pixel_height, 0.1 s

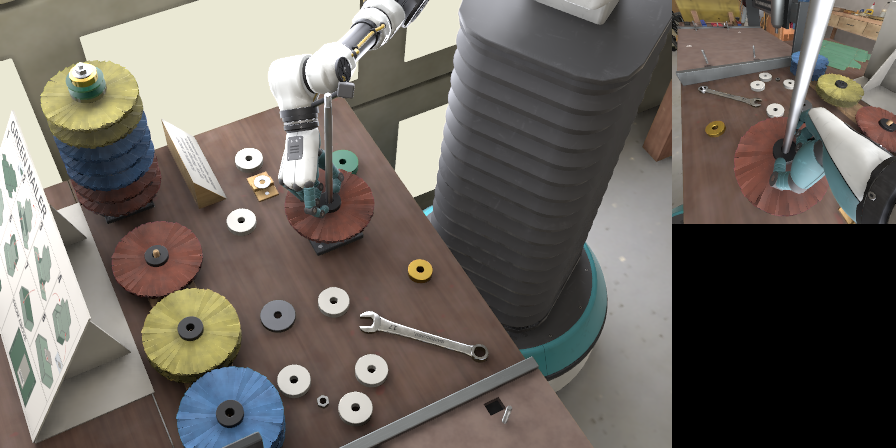R -9 1166 899, 46 86 -20, -38 -2 -93, 20, tips 17 22 107, 17 70 108, 6 45 62, -10 43 56, -22 41 51. Base. Camera 1242, 0 81 59, 100 0 0

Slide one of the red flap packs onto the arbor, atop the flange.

R331210056500500500485t501511496i502489496m500500500r500500500l500500500 B500500500
